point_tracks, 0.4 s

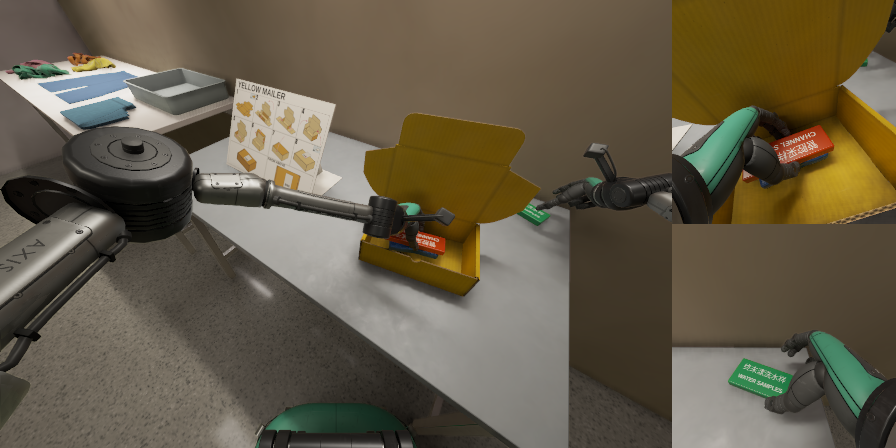R 603 -67 627, -21 26 94, 84 -43 31, 78, tips 15 1 124, 23 94 126, 7 93 125, -10 40 66, -22 39 59. L 205 31 574, 41 64 65, -33 77 -55, 43, tips 17 -16 125, 24 -74 125, 6 -74 125, -10 -43 56, -22 -42 51. Base. Head 0 38. Camera 1267, 0 -68 -73
0: (608.8, 179.9, 0.514)
1: (540.7, 206.2, 0.611)
2: (559.6, 192.2, 0.642)
3: (0.015, 0.001, 0.124)
4: (0.023, 0.094, 0.126)
5: (0.007, 0.093, 0.125)
6: (-0.010, 0.040, 0.066)
7: (-0.022, 0.039, 0.059)
10: (405.2, 202.6, 0.496)
11: (413.4, 245.3, 0.557)
12: (416.7, 225.8, 0.591)
13: (0.017, -0.016, 0.125)
14: (0.024, -0.074, 0.125)
15: (0.006, -0.074, 0.125)
16: (-0.010, -0.043, 0.056)
17: (-0.022, -0.042, 0.051)
base: (0.000, 0.000, 0.000)
head: (0.001, 0.664)

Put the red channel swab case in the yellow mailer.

0: (608.8, 180.0, 0.514)
1: (540.6, 206.3, 0.612)
2: (559.6, 192.3, 0.642)
7: (-0.021, 0.039, 0.059)
10: (404.3, 204.6, 0.501)
11: (413.0, 244.2, 0.566)
12: (415.4, 229.4, 0.592)
13: (0.018, -0.035, 0.121)
14: (0.023, -0.065, 0.123)
15: (0.006, -0.066, 0.123)
16: (-0.010, -0.044, 0.056)
17: (-0.021, -0.041, 0.051)
